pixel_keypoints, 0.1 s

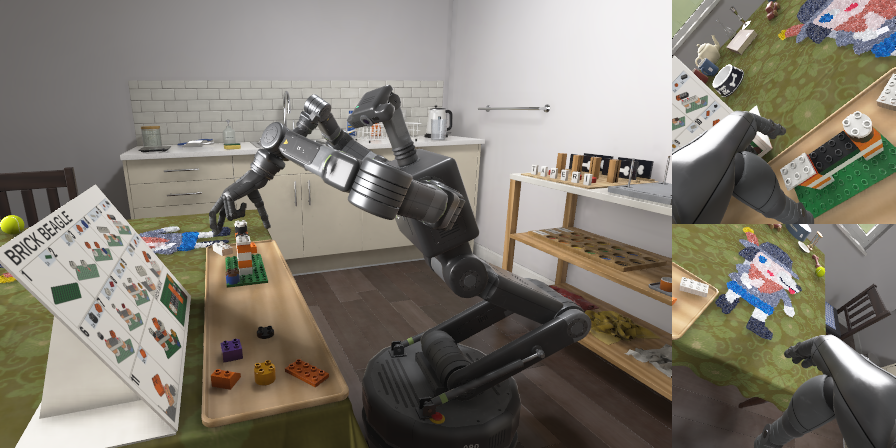R -159 -191 1431, 2 96 27, -99 6 -12, 96, tips 15 -12 123, 21 106 124, 4 106 125, -13 107 122, -28 104 102. L -224 5 1002, 3 96 27, 98 -9 20, 96, tips 15 12 123, 23 -102 125, 6 -106 125, -10 -40 66, -21 -39 59. Base. Camera 403, -2 -96 -27

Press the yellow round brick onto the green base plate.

R451362500470414500436416500 L401418482428491483383496482t500486502i500506500m500508500r500500500l500500500
